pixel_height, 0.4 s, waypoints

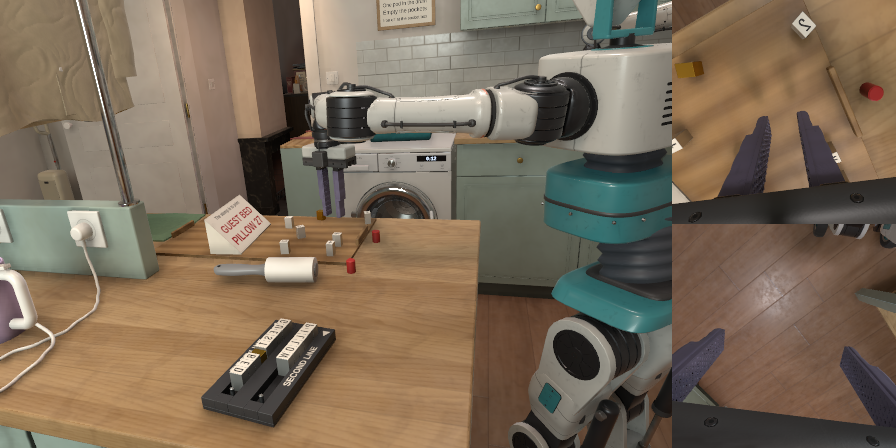R 699 259 1364, 0 100 0, -89 0 -46, 128. L -35 366 1116, 1 100 -1, 81 -1 -58, 30. Base. Camera 433, -3 34 94, 100 8 0

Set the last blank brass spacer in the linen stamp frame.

R584128174500500500500 L316198070501505501500 B500500500
